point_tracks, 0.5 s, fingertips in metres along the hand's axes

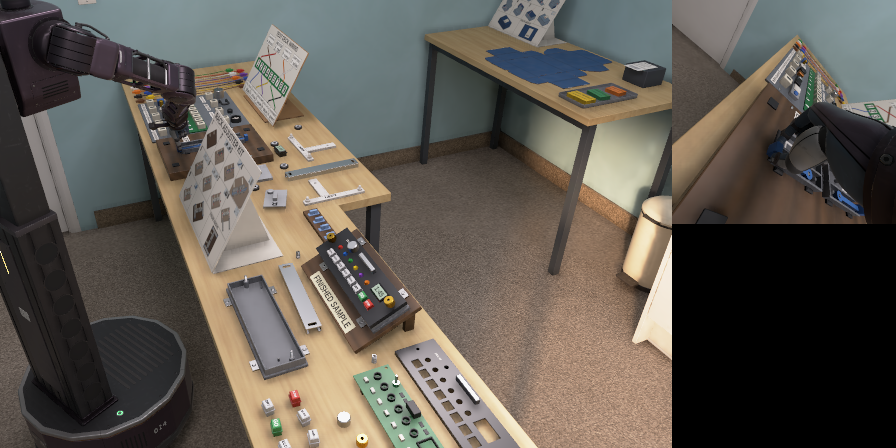R -531 -264 2010, 4 80 60, -31 -56 77, 4, tips 11 27 104, 15 49 105, 6 37 54, -8 33 49, -17 32 45. Base. Camera 1707, 0 -83 -55
0: (170.3, 112.5, 1.938)
1: (178.1, 146.5, 2.001)
2: (177.3, 143.2, 2.019)
3 thumb: (0.011, 0.027, 0.104)
4 index: (0.015, 0.049, 0.105)
5 middle: (0.006, 0.037, 0.054)
6 ring: (-0.008, 0.033, 0.049)
7 little: (-0.017, 0.032, 0.045)
base: (0.000, 0.000, 0.000)

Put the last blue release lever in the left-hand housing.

0: (170.5, 113.4, 1.939)
1: (178.1, 147.1, 2.004)
2: (177.5, 144.3, 2.019)
3 thumb: (0.015, 0.042, 0.098)
4 index: (0.016, 0.036, 0.099)
6 ring: (-0.008, 0.033, 0.048)
7 little: (-0.017, 0.032, 0.046)
